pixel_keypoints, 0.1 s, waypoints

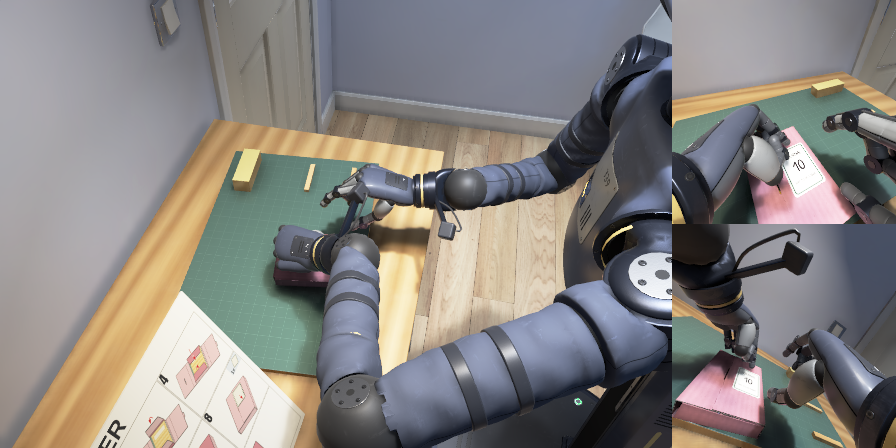R 9 -19 1072, -70 45 55, -71 -56 -43, 37, tips 15 11 125, 15 83 126, 6 44 74, -10 41 66, -21 39 59. L -60 36 1086, 4 12 99, 97 23 -7, 0, tips 21 -44 80, 16 -57 127, 6 -44 75, -10 -40 66, -23 -39 60. Base. Camera 872, -1 -68 -73

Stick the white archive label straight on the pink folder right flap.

R556409502518475502494443502t500498500i500501500m500500498r500500499l499500500 L467515497477529497467525497t501499500i501506498m500500500r500500500l500500500 B500500500
